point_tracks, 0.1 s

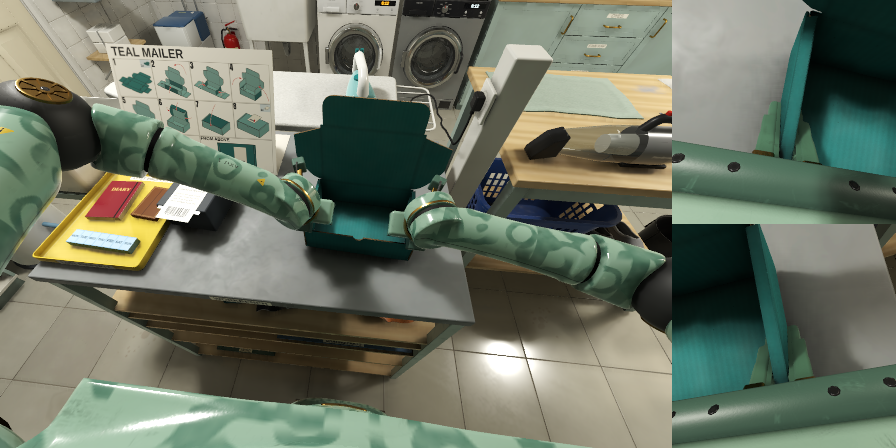R 168 16 621, 8 10 99, 99 14 -10, 9. L -53 -23 644, 9 7 99, 99 14 -10, 9. Base. Head 6 53. Camera 527, 0 -60 -80
0: (419.5, 225.4, 0.502)
1: (401.2, 229.2, 0.623)
2: (413.9, 231.0, 0.620)
10: (302.6, 207.3, 0.525)
11: (319.1, 214.3, 0.643)
12: (307.3, 212.7, 0.646)
base: (0.000, 0.000, 0.000)
head: (0.112, 0.930)

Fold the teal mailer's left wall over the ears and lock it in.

0: (418.4, 230.5, 0.512)
1: (400.8, 232.1, 0.633)
2: (412.9, 233.8, 0.630)
10: (300.8, 211.9, 0.542)
11: (316.9, 218.2, 0.660)
12: (305.8, 216.6, 0.663)
